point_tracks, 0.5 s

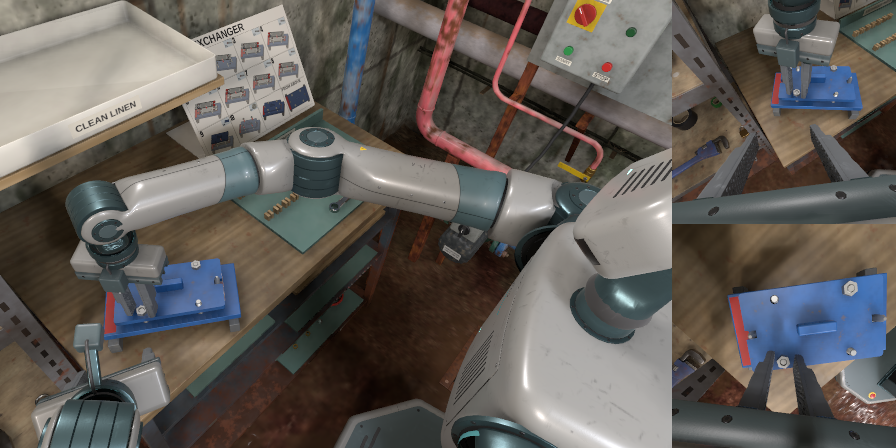R -354 152 821, -10 65 75, 99 9 6, 28. L -310 206 640, -37 4 93, 89 -27 36, 76. Base. Camera 848, 11 -65 -75
0: (123.7, 269.0, 0.731)
1: (126.7, 305.9, 0.820)
2: (153.7, 307.8, 0.823)
10: (106.9, 394.8, 0.528)
11: (151.0, 355.6, 0.657)
12: (78.5, 381.8, 0.622)
base: (0.000, 0.000, 0.000)

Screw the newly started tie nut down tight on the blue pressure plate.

0: (123.4, 269.4, 0.730)
1: (133.5, 308.8, 0.818)
2: (146.7, 305.2, 0.825)
10: (107.1, 394.7, 0.528)
11: (151.1, 355.6, 0.657)
12: (78.6, 381.7, 0.623)
